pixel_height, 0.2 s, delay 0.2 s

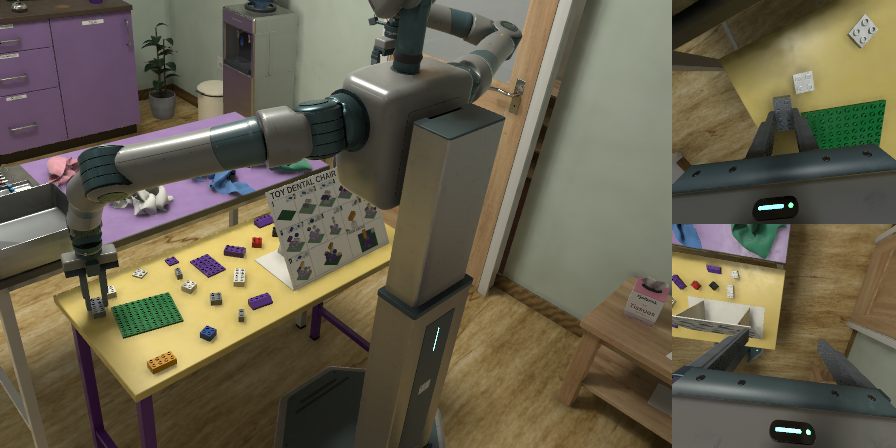R 230 669 1891, 0 100 0, 72 0 69, 128. L -539 1106 1243, 0 100 0, 87 0 49, 30. Base. Camera 1134, 5 54 84, 100 -9 0

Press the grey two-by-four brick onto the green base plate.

L100291068500523500470 B500500500
